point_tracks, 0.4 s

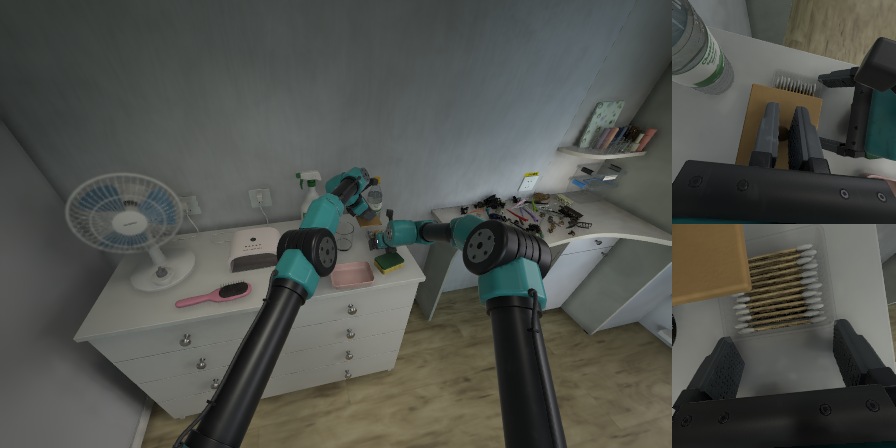R 186 79 1036, -13 26 96, 98 -12 17, 87. L 134 -37 1026, 64 48 60, 27 59 -76, 13. Camera 715, 0 -79 -61
0: (392.0, 236.3, 0.922)
1: (368.9, 244.6, 1.027)
2: (394.5, 241.0, 1.045)
10: (350.6, 197.0, 0.955)
11: (370.6, 215.9, 1.014)
12: (367.5, 211.2, 1.039)

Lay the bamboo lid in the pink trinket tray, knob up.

0: (392.0, 236.3, 0.921)
1: (368.1, 244.7, 1.027)
2: (395.2, 240.9, 1.046)
10: (350.6, 197.0, 0.954)
11: (370.1, 215.0, 1.018)
12: (368.2, 212.1, 1.033)
